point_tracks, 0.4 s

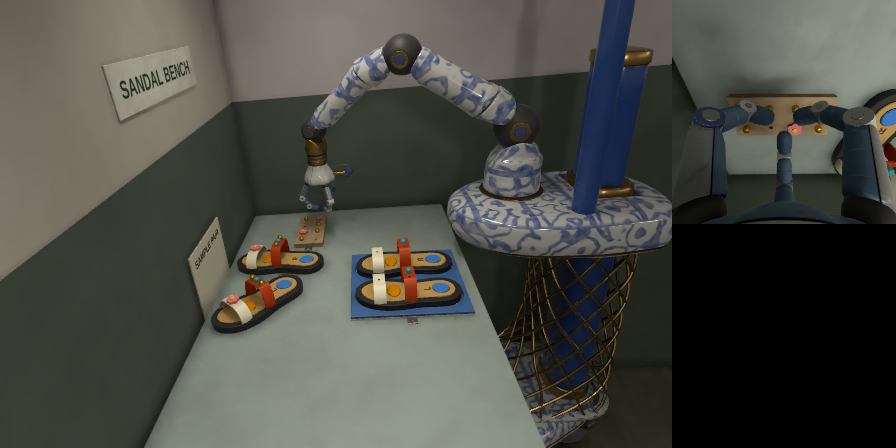R -40 -46 1361, 10 90 43, -53 41 -74, 25, tips 0 -20 133, 17 10 133, -17 11 133. Base. Camera 638, -9 -89 -44
0: (317.9, 171.7, 1.309)
1: (326.1, 205.4, 1.377)
2: (318.2, 210.9, 1.344)
3: (0.000, -0.020, 0.133)
4: (0.017, 0.010, 0.133)
5: (-0.017, 0.011, 0.133)
base: (0.000, 0.000, 0.000)

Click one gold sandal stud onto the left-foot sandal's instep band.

0: (300.8, 171.7, 1.378)
1: (309.3, 203.7, 1.447)
2: (301.3, 208.9, 1.414)
3: (0.000, -0.021, 0.132)
